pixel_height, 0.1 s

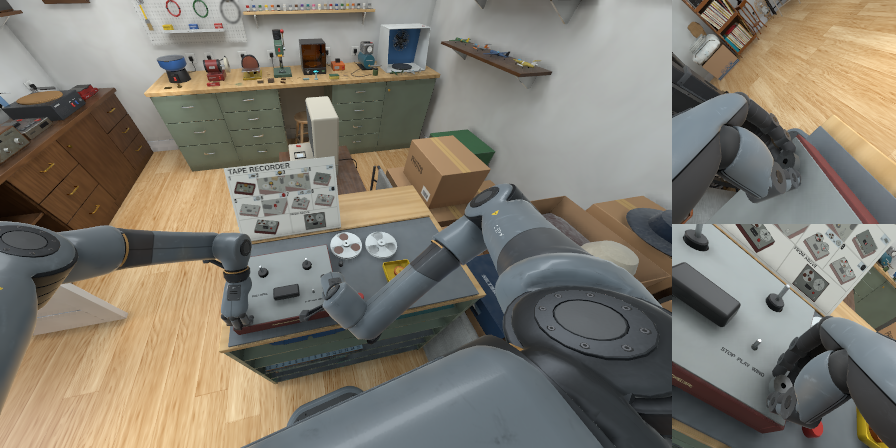R -19 667 288, 0 100 -1, -18 0 98, 16, tips 18 29 123, 25 61 124, 6 61 124, -14 43 56. L -276 668 234, 0 100 0, -3 0 100, 16, tips 16 -28 124, 25 -62 125, 6 -60 124, -13 -56 121. Base. Head -19 49. Camera 754, 0 75 66, 100 0 0

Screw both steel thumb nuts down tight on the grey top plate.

R330295087501537499485t501520493i499489496m500493496r500500500 L241314087499538500485t502479494i499512496m500504499r500500500 B500500500
